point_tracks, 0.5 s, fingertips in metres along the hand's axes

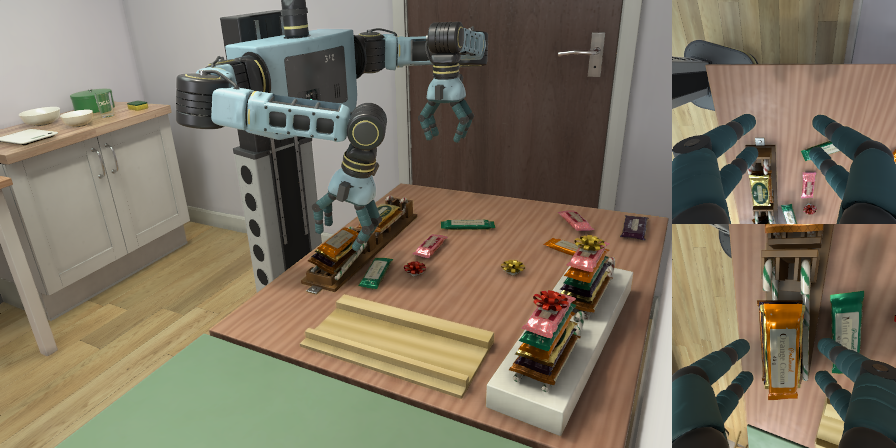R 13 15 1080, -19 83 52, 87 39 -31, 64, tips 18 -40 131, 19 40 131, -19 40 131, -19 -40 131. L 263 -216 1338, 8 91 41, 84 16 -52, 53, tips 18 34 131, 19 -35 131, -19 -35 131, -19 34 131. Base. Camera 544, -8 -91 -41
0: (354.4, 176.4, 1.018)
1: (323.1, 222.5, 1.093)
2: (360.8, 239.5, 1.067)
3 thumb: (0.018, -0.040, 0.131)
4 index: (0.019, 0.040, 0.131)
5 middle: (-0.019, 0.040, 0.131)
6 ring: (-0.019, -0.040, 0.131)
10: (445.0, 82.1, 1.289)
11: (459.5, 134.0, 1.319)
12: (430.9, 131.8, 1.357)
13 thumb: (0.018, 0.034, 0.131)
14 index: (0.019, -0.035, 0.131)
15 middle: (-0.019, -0.035, 0.131)
16 ring: (-0.019, 0.034, 0.131)
base: (0.000, 0.000, 0.000)

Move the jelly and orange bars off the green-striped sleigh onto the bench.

0: (355.0, 183.7, 1.030)
1: (323.7, 229.9, 1.099)
2: (355.3, 245.7, 1.077)
3 thumb: (0.018, -0.036, 0.131)
4 index: (0.019, 0.034, 0.131)
5 middle: (-0.019, 0.034, 0.131)
6 ring: (-0.019, -0.034, 0.131)
10: (445.1, 82.1, 1.289)
11: (459.7, 134.0, 1.319)
12: (430.9, 131.8, 1.357)
13 thumb: (0.019, 0.034, 0.131)
16 ring: (-0.019, 0.035, 0.131)
